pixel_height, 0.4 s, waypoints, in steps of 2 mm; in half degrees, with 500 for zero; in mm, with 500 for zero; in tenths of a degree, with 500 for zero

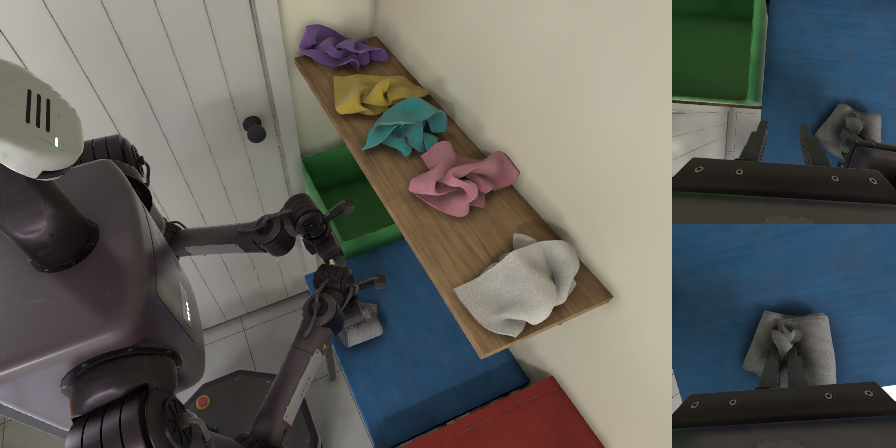R 6 969 459, 22 97 9, 29 2 -96, 8. L -35 887 585, 32 94 12, 37 0 -93, 40. Base. Camera 1800, -4 79 61, 100 5 0

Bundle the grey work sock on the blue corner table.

R356315415500499500532 L338254456 B500501500
